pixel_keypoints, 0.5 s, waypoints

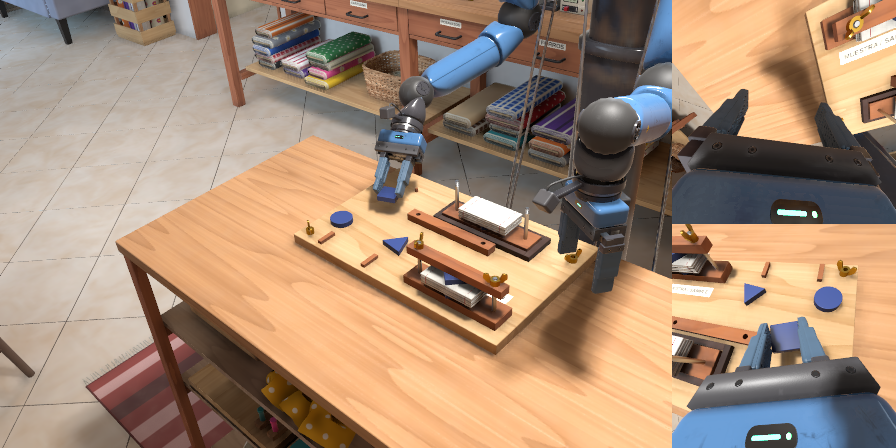R 110 -73 1416, -28 93 -23, -90 -17 41, 38. L 372 60 1020, 5 85 52, -19 -51 84, 94. Base. Camera 837, -10 -81 -57

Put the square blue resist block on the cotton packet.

R576326463575408462554405458 L757454500 B500500500
